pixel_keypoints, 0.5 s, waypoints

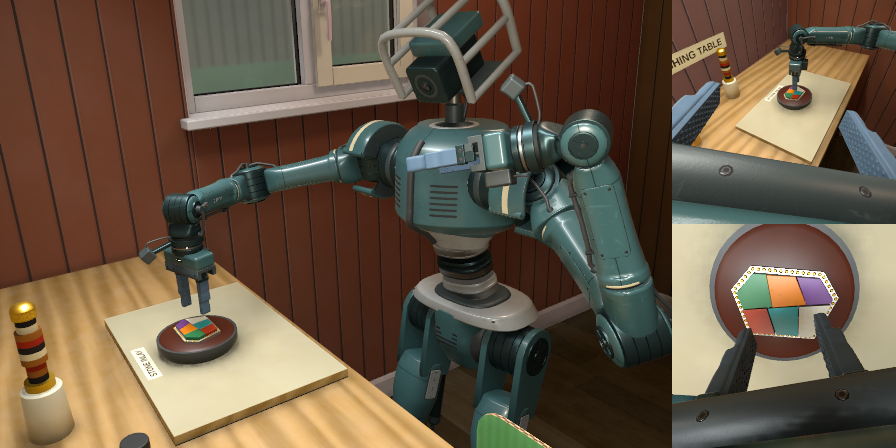R -296 168 1260, 6 95 31, -76 -16 63, 54. L 139 -85 865, -85 11 52, 51 -6 86, 110. Base. Camera 649, -6 -95 -31

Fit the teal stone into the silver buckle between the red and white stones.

R342506475365597468335580483 L677389500 B500500500
